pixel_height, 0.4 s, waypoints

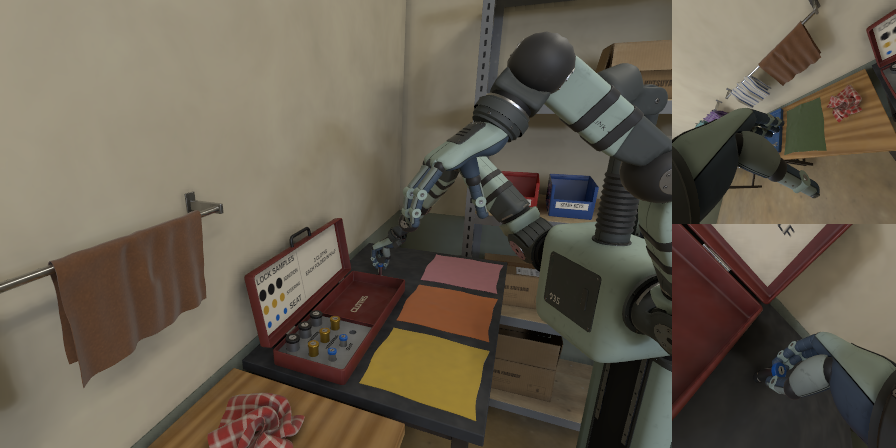R 149 570 1287, 0 100 0, -83 0 56, 11, tips 13 26 104, 20 51 105, 5 49 106, -9 35 49. L 139 145 488, 0 100 0, 99 0 16, 81, tips 13 10 103, 18 -89 104, 3 -89 105, -11 -90 102. Base. Camera 616, -1 30 95, 100 2 0

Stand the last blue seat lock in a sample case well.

R380254089500500500489t500510497i499494498m500495497r500502498 L445213472500500500500 B500500500
